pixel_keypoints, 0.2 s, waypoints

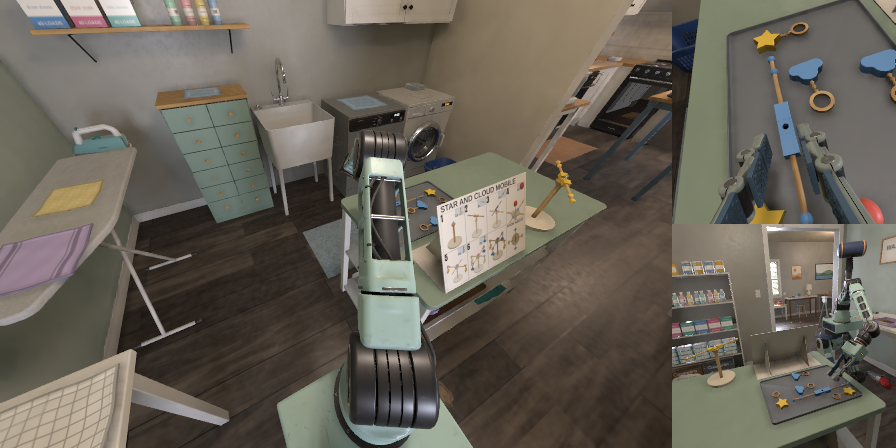R 234 -129 978, 65 26 72, 45 62 -64, 30. Base. Head -27 44. Camera 1501, 0 -72 -70

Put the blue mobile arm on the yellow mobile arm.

R537444510548454509555463509 B499500500 E501500
